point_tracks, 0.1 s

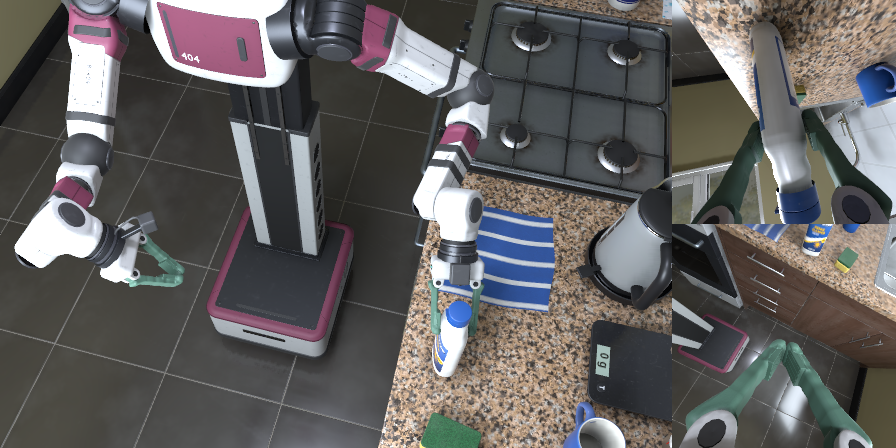R -274 87 1110, 65 40 64, -2 86 -52, 0. L 208 178 1157, -2 98 18, 100 3 -3, 44. Camera 1222, -1 -52 -86
0: (111.7, 247.4, 1.033)
1: (174.1, 269.0, 1.115)
2: (172.4, 279.6, 1.105)
10: (456.5, 257.9, 1.135)
11: (470.8, 324.7, 1.156)
12: (434.4, 323.4, 1.158)

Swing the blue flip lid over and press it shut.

0: (112.0, 247.6, 1.033)
1: (176.1, 258.8, 1.126)
2: (170.8, 290.6, 1.095)
10: (457.4, 258.3, 1.135)
11: (482.8, 325.3, 1.157)
12: (423.6, 323.2, 1.160)
